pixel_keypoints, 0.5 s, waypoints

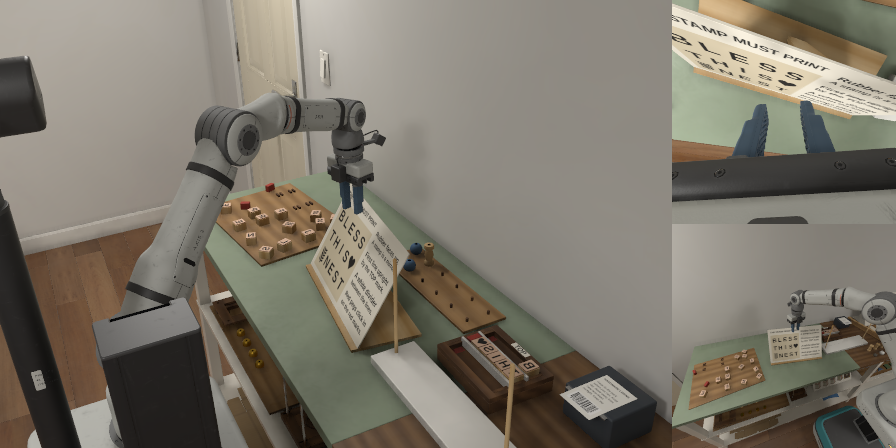R 39 -43 1651, 7 89 46, 65 31 -70, 31. Base. Camera 978, -5 -89 -46

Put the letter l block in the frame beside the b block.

R505404512501469512514478512 B500500500
